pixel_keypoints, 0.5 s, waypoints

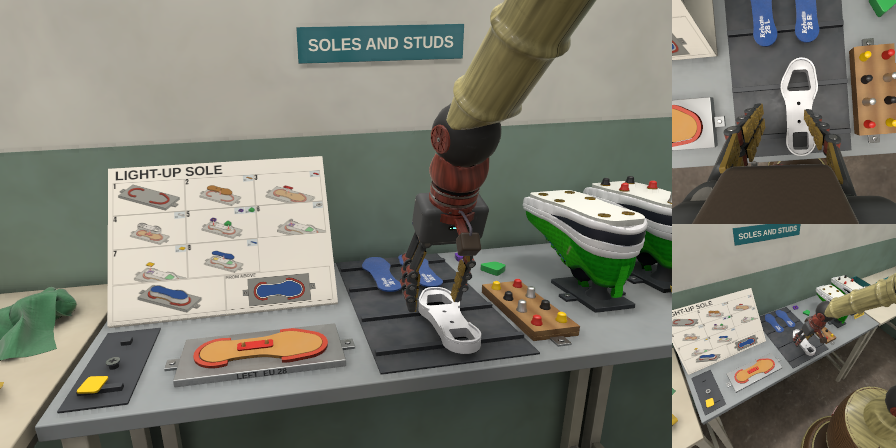R 158 109 713, -1 80 60, 99 -6 10, 66. Base. Camera 1202, -4 -95 -30

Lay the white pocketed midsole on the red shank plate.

R627518503587606508638599507 B501500500
